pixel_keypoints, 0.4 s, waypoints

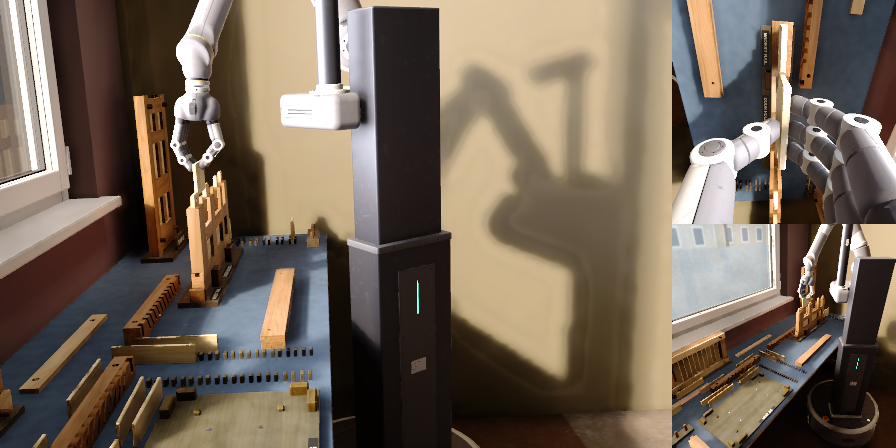R -354 -161 1713, -3 98 20, -100 -3 -3, 4, tips 0 -15 176, 30 12 178, 0 13 178, -30 12 178. Base. Camera 529, -4 -98 -21

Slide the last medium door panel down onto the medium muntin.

R364357504367427504360426504t500511495i500493497m500494498r500494498
